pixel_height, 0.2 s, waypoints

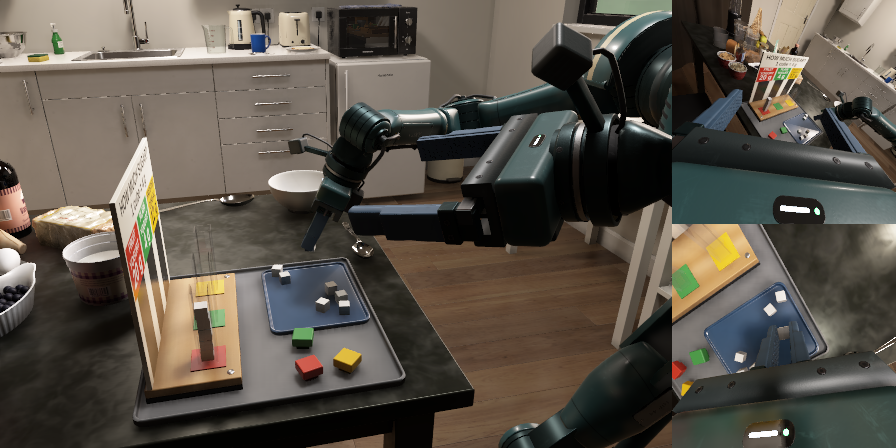R -49 374 785, -43 90 5, 11 -1 99, 15. L 51 137 393, -80 22 55, 52 -20 83, 110. Base. Camera 454, -1 40 91, 100 2 0

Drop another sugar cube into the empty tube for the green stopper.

R273220140500492500498 L402180316 B500500500
